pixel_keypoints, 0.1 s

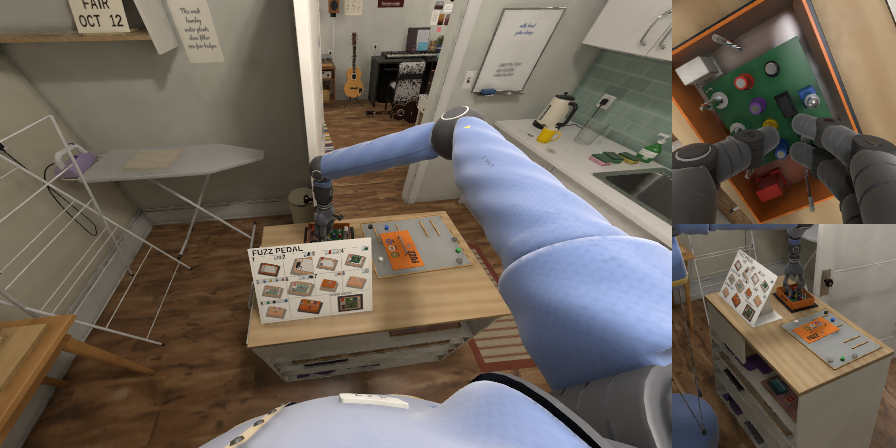R -46 46 1054, 1 67 74, -49 65 -58, 11, tips 0 -16 175, 15 17 178, -15 17 178. Base. Camera 864, 0 -69 -73

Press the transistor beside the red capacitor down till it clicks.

R488488507492511510487520502t500495503i500500500m500500500 B500500500
